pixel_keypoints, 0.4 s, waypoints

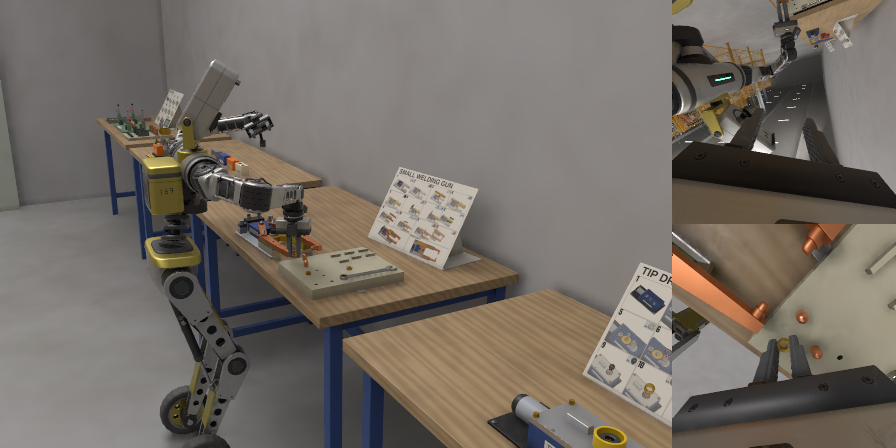R -139 98 2165, 0 95 30, 99 3 -10, 16. L -293 -362 2538, 20 36 -91, 89 -45 2, 56. Base. Camera 1664, 0 -95 -30

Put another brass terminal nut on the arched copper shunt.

R454472516453523513458522517 L422351500 B500500500
